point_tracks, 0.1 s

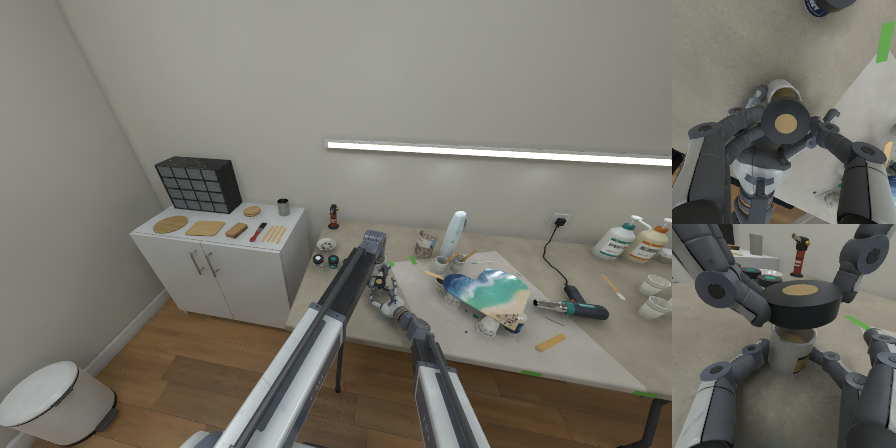R 174 286 959, -41 -29 86, 87 -42 27, 66, tips 0 -22 148, 12 89 138, -12 33 147. L 176 236 918, 18 74 65, 76 -52 39, 45, tips 0 35 145, 12 -28 146, -12 -27 146. Camera 807, 0 -82 -57
0: (393.4, 307.1, 0.855)
1: (367.2, 295.0, 0.947)
2: (383.7, 284.9, 0.970)
3: (0.000, -0.022, 0.148)
4: (0.012, 0.089, 0.138)
5: (-0.012, 0.033, 0.147)
10: (376.1, 262.1, 0.840)
11: (383.3, 275.7, 0.930)
12: (372.3, 285.6, 0.905)
13: (0.000, 0.035, 0.145)
14: (0.012, -0.028, 0.146)
15: (-0.012, -0.027, 0.146)

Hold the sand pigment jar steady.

0: (393.4, 307.1, 0.855)
1: (368.7, 294.1, 0.949)
2: (382.3, 285.8, 0.969)
3: (0.000, -0.009, 0.144)
5: (-0.012, 0.012, 0.142)
10: (375.3, 262.6, 0.858)
11: (379.9, 278.2, 0.943)
12: (371.4, 285.3, 0.922)
13: (0.000, 0.010, 0.138)
14: (0.012, -0.007, 0.140)
15: (-0.012, -0.007, 0.140)
